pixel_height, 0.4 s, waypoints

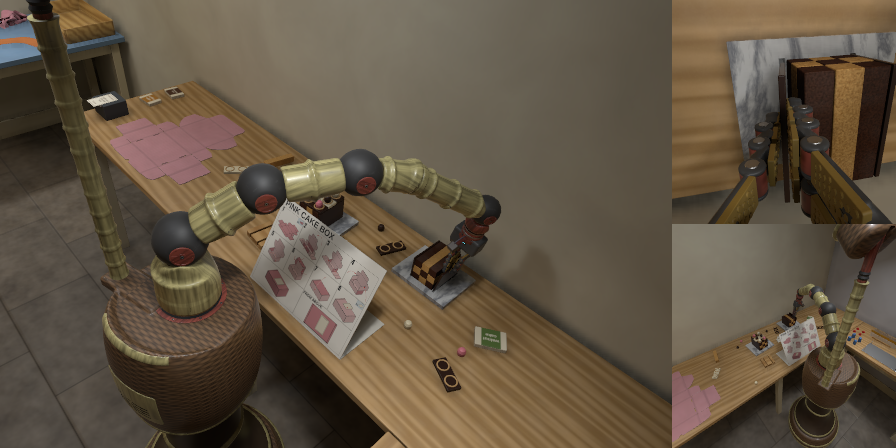R 440 1108 1110, -9 98 16, -67 -18 72, 5. Base. Camera 1222, 4 65 76, 100 -7 0

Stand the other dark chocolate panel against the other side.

R451267111500500500495 B500500500
